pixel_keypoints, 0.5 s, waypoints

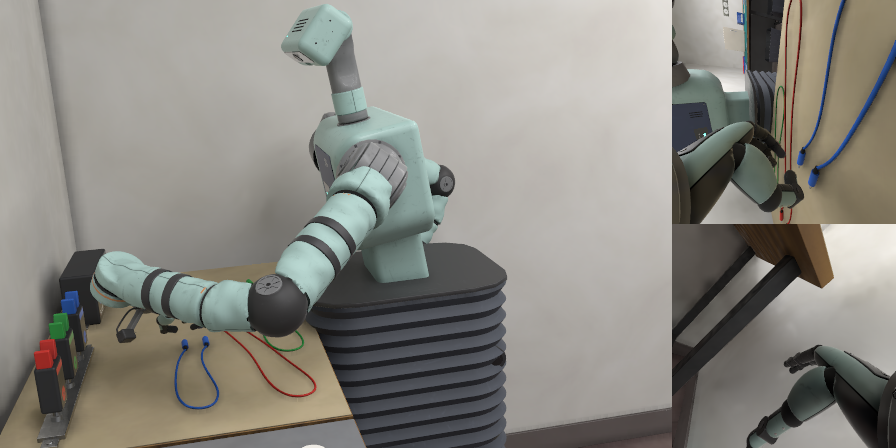R -6 259 1880, -31 84 44, -81 -48 33, 81, tips 13 -10 103, 18 89 104, 3 90 105. L -278 193 1291, -14 60 79, -96 12 -26, 11, tips 14 -23 90, 15 -56 92, 5 -37 62. Base. Camera 1358, -5 -96 -26

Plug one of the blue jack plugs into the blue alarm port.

R511589500t500500500i500500500m500500500 L346628534339678531359674532t500500500i500500500m500500499
